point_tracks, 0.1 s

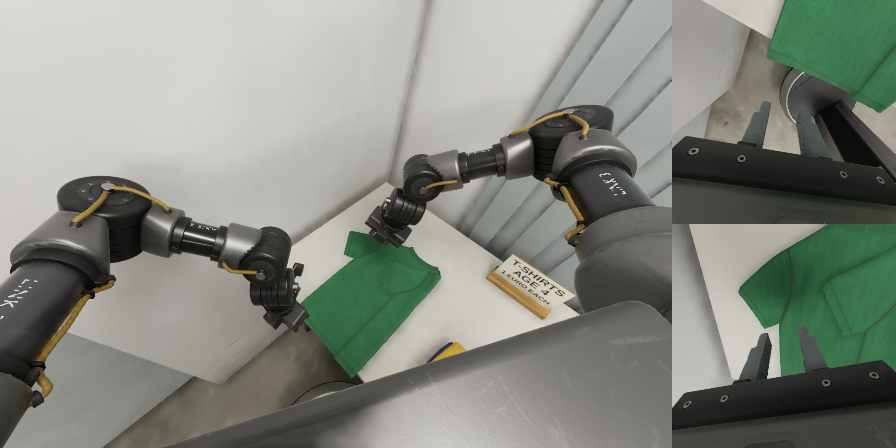R 123 47 774, -17 42 89, 79 60 -13, 34. L -120 247 663, 0 61 79, 82 46 -35, 34. Base. Head -15 52. Camera 778, 0 -61 -79
0: (390.4, 221.8, 0.667)
1: (368.7, 233.2, 0.778)
2: (383.4, 244.2, 0.770)
10: (280.3, 302.3, 0.568)
11: (296.2, 325.7, 0.653)
12: (280.3, 313.3, 0.672)
base: (0.000, 0.000, 0.000)
head: (-0.259, 0.909)

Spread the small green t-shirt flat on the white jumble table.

0: (391.3, 222.1, 0.667)
1: (369.4, 233.4, 0.777)
2: (384.1, 244.5, 0.770)
10: (281.4, 302.2, 0.567)
11: (297.1, 325.7, 0.652)
12: (281.2, 313.2, 0.672)
base: (0.000, 0.000, 0.026)
